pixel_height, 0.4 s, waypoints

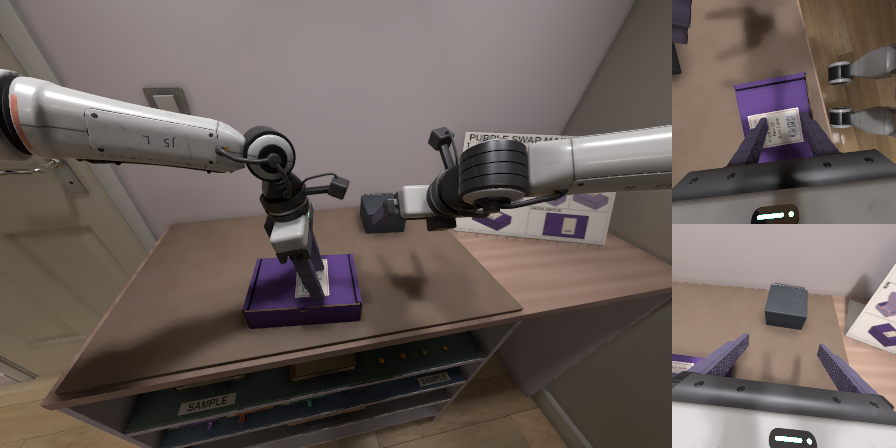R 159 287 415, -5 72 70, 100 0 8, 128. L -37 350 297, 21 98 2, 5 1 -100, 61. Base. Camera 436, 0 59 81, 100 0 0

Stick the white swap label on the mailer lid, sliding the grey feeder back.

R406218149500500500500 L316276092508500500501 B500500500
